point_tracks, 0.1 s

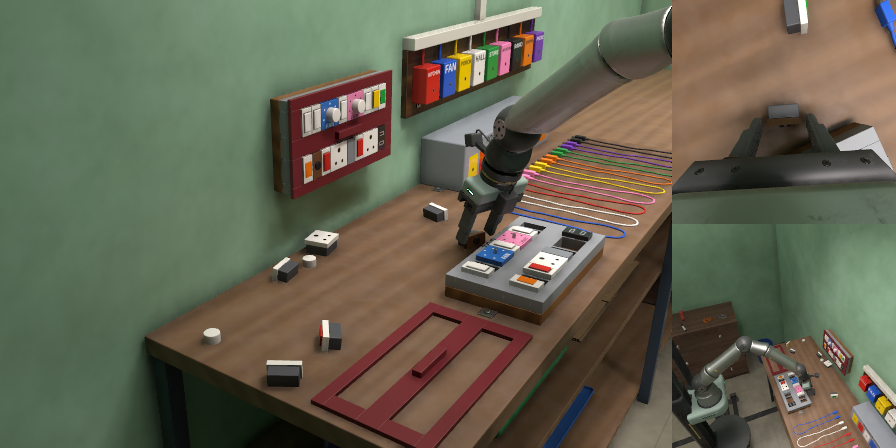R 254 14 1287, -17 75 63, 84 -22 49, 57. Base. Camera 546, -1 -92 -39
0: (496.6, 178.1, 1.211)
1: (459.4, 235.7, 1.267)
2: (491.3, 226.1, 1.306)
base: (0.000, 0.000, 0.000)

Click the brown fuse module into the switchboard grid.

0: (495.4, 183.4, 1.216)
1: (458.3, 240.5, 1.273)
2: (490.2, 230.7, 1.311)
